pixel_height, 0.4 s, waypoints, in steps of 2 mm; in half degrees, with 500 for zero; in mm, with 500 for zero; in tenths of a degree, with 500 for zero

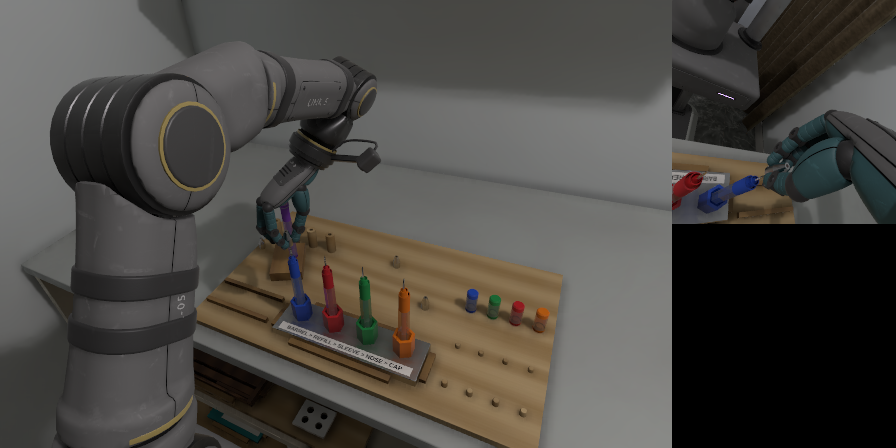R -100 367 477, -4 100 -1, -90 -4 -43, 5, tips 13 31 105, 20 49 105, 6 49 105. Base. Camera 1354, -5 59 81, 100 9 0

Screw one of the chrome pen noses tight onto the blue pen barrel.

R288240490500500500495t501511496i499494498m500493497 B500500500
